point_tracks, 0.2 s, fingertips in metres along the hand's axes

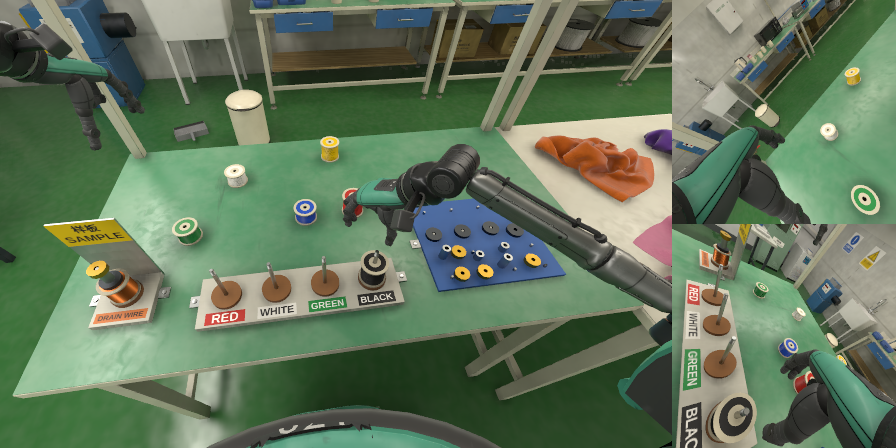R 67 10 584, -1 63 77, -80 -47 37, 74, tips 15 2 125, 24 91 126, 6 91 125, -10 41 66, -22 39 59. L -402 -183 534, 0 63 78, -16 77 -62, 96, tips 15 12 123, 24 -105 124, 6 -106 125, -10 -40 66, -21 -39 60. Base. Head -8 49. Camera 569, 1 -63 -78
0: (375.7, 184.0, 0.491)
1: (389.0, 239.7, 0.567)
2: (349.3, 217.3, 0.602)
3 thumb: (0.015, 0.002, 0.125)
4 index: (0.024, 0.091, 0.126)
5 middle: (0.006, 0.091, 0.125)
6 ring: (-0.010, 0.041, 0.066)
7 little: (-0.022, 0.039, 0.059)
10: (68.5, 51.6, 0.441)
11: (94.0, 141.6, 0.499)
12: (133.9, 106.1, 0.570)
13 thumb: (0.015, 0.012, 0.123)
14 index: (0.024, -0.105, 0.124)
15 middle: (0.006, -0.106, 0.125)
16 ring: (-0.010, -0.040, 0.066)
17 little: (-0.021, -0.039, 0.060)
base: (0.000, 0.000, 0.000)
head: (-0.135, 0.848)

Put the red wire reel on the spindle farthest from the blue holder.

0: (367.8, 164.2, 0.527)
1: (381.3, 219.0, 0.603)
2: (344.4, 199.0, 0.638)
4 index: (0.024, 0.091, 0.125)
10: (68.6, 51.6, 0.441)
11: (94.1, 141.6, 0.499)
12: (134.0, 106.1, 0.571)
14 index: (0.023, -0.106, 0.124)
17 little: (-0.021, -0.039, 0.059)
head: (-0.137, 0.846)
